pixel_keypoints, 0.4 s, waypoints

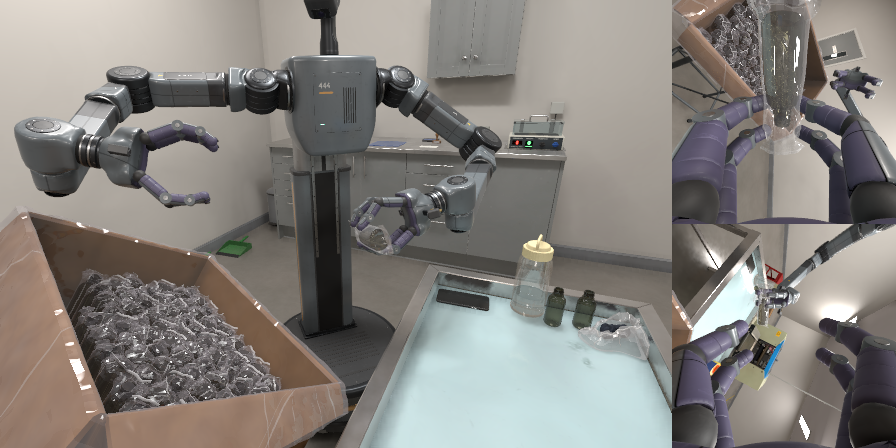R -259 -107 698, 95 14 28, 11 -99 10, 89, tips 22 -54 176, 22 54 176, -22 54 176, -22 -54 176. L 62 21 799, -90 36 -24, -33 -93 -17, 27, tips 22 21 176, 22 -26 176, -22 -27 176, -22 25 175. Camera 619, -3 -93 -36

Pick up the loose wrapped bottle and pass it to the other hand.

R331409521391466520399384520t500500500i500500500m500500500r500500500 L513472523465455523464476511t500488496i500516495m500515495r500486496
